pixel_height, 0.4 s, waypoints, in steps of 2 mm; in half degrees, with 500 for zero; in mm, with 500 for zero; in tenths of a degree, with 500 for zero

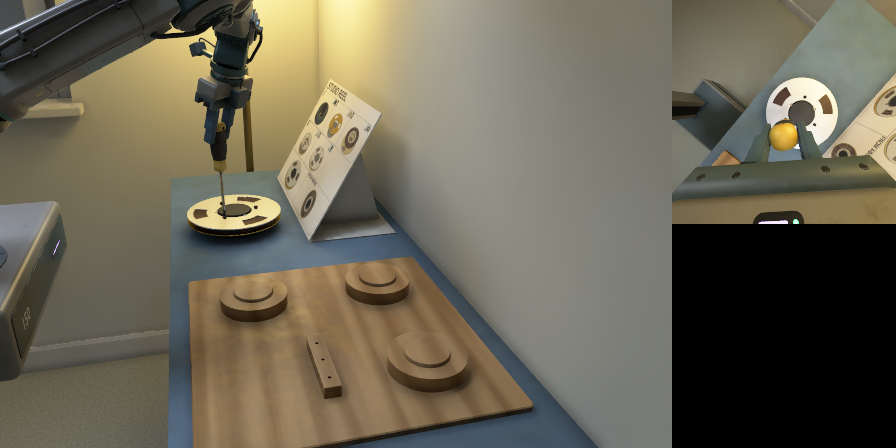R -237 298 1140, -26 95 16, 51 0 86, 33. Base. Camera 1320, 0 40 92, 100 0 0

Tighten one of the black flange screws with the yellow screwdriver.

R216135510485500473495 B500500500
